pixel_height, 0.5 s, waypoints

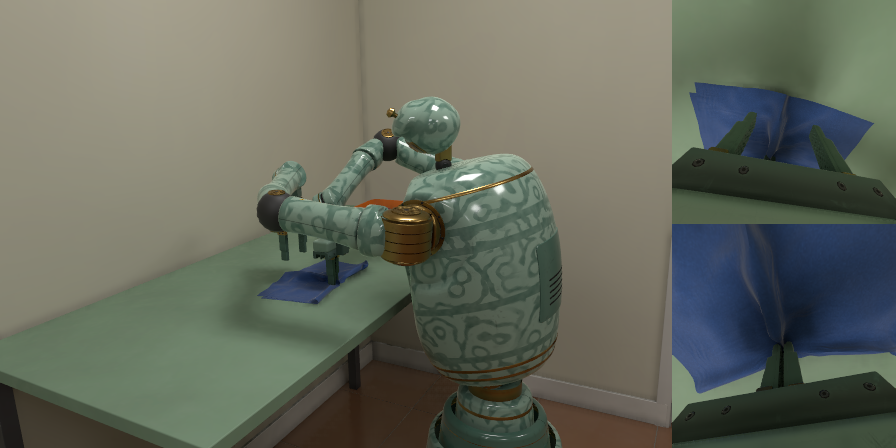R -33 534 1525, 0 100 1, 52 -1 85, 3. L -139 472 1594, 0 100 0, 52 0 86, 74. Base. Camera 548, -1 24 97, 100 5 0

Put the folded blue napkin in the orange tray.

R332273030500500500503 L295260051 B500500500
